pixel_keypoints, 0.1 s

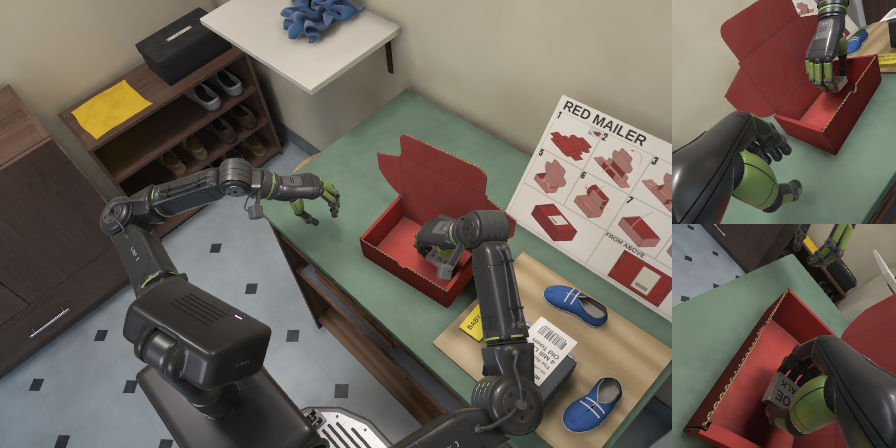R 219 73 1120, 21 52 83, -74 -46 48, 35, tips 15 23 124, 21 73 125, 4 73 125, -13 73 122, -27 71 109. L -27 -18 1165, 43 59 68, -87 46 16, 32, tips 15 -23 125, 21 -70 125, 4 -70 125, -12 -71 121, -27 -73 109. Base. Camera 1025, -17 -59 -79

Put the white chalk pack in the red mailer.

R597519524607567526593553519t501514497i500491498m500496499r500498500l500500500 L462435500476496501498478500t500500500i500500500m500500500r500500500l500499500 B500500500
